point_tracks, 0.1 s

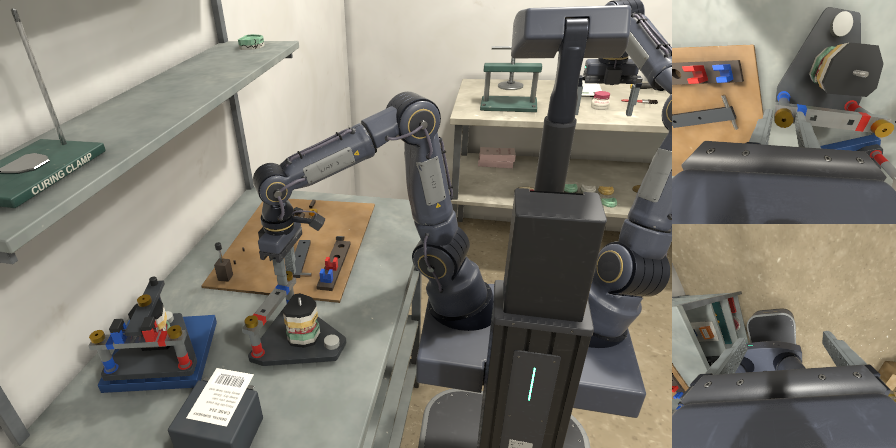R 667 -285 1292, 7 85 53, 96 8 -26, 110. L -109 110 1137, 7 85 53, -36 51 -78, 32. Base. Camera 799, -7 -85 -53
0: (611.6, 60.4, 1.229)
1: (573.4, 108.4, 1.309)
2: (630.5, 109.6, 1.275)
10: (278.3, 227.1, 1.074)
11: (280.2, 280.2, 1.116)
12: (290.5, 266.2, 1.157)
base: (0.000, 0.000, 0.000)

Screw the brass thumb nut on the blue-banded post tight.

0: (611.6, 60.4, 1.229)
1: (573.5, 108.4, 1.309)
2: (630.5, 109.7, 1.275)
10: (278.1, 226.9, 1.073)
11: (281.8, 280.4, 1.115)
12: (288.5, 265.9, 1.158)
